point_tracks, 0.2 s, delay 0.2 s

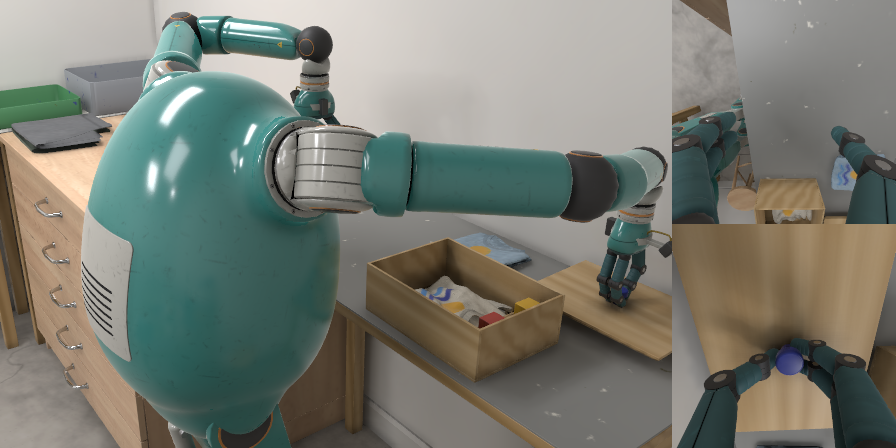R 504 124 1289, 0 92 39, -79 24 -56, 9, tips 0 -11 144, 12 15 146, -12 14 146. L -45 -140 1536, -1 92 40, 85 -20 49, 105, tips 0 62 146, 12 -60 147, -12 -61 147. Base. Camera 677, 1 -92 -40
0: (630.8, 231.2, 1.242)
1: (624.6, 291.0, 1.298)
2: (615.2, 295.7, 1.281)
3: (0.000, -0.011, 0.144)
4: (0.012, 0.015, 0.146)
5: (-0.012, 0.014, 0.146)
10: (313.6, 100.6, 1.488)
11: (338.8, 151.9, 1.567)
12: (287.5, 161.4, 1.505)
13: (0.000, 0.062, 0.146)
14: (0.012, -0.060, 0.147)
15: (-0.012, -0.061, 0.147)
base: (0.000, 0.000, 0.000)

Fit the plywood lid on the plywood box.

0: (631.1, 217.0, 1.230)
1: (623.3, 278.6, 1.283)
2: (616.7, 281.8, 1.272)
3: (0.000, 0.000, 0.139)
4: (0.012, 0.005, 0.142)
5: (-0.012, 0.004, 0.142)
10: (313.5, 100.6, 1.488)
11: (338.8, 151.9, 1.567)
12: (287.3, 161.5, 1.505)
14: (0.012, -0.061, 0.147)
15: (-0.012, -0.060, 0.147)
